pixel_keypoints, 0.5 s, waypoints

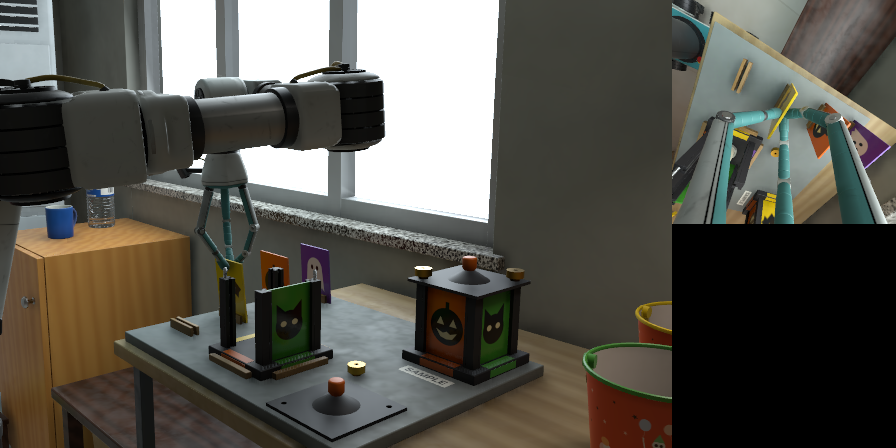R -189 72 1267, 3 97 22, 74 -17 65, 0, tips 0 -10 198, 5 2 198, -4 2 198. Base. Camera 1224, 1 -98 -18

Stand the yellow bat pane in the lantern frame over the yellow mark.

R393429476389531476404528476t500512496i483490492m517491492 B500500500
